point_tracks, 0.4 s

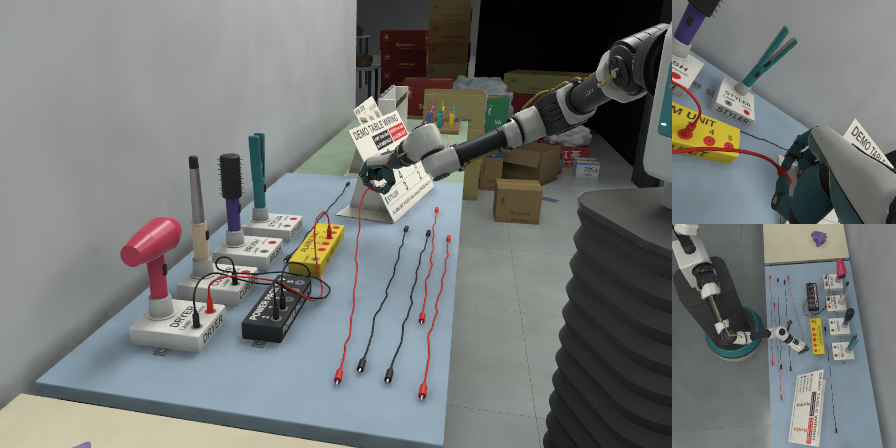R 101 -89 1529, -13 79 60, -75 -47 46, 2, tips 18 34 106, 19 57 108, 6 45 62, -10 42 56, -22 42 51. Base. Camera 1379, 0 -94 -34
0: (381.2, 150.8, 1.458)
1: (376.1, 191.5, 1.525)
2: (369.8, 187.8, 1.534)
3: (0.018, 0.034, 0.106)
4: (0.019, 0.057, 0.108)
5: (0.006, 0.045, 0.062)
6: (-0.010, 0.042, 0.056)
7: (-0.022, 0.042, 0.051)
base: (0.000, 0.000, 0.000)

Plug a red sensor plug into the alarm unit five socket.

0: (376.6, 134.4, 1.456)
1: (363.7, 176.5, 1.512)
2: (359.3, 172.5, 1.524)
3: (0.019, 0.041, 0.104)
4: (0.020, 0.051, 0.105)
6: (-0.011, 0.042, 0.056)
7: (-0.021, 0.041, 0.051)
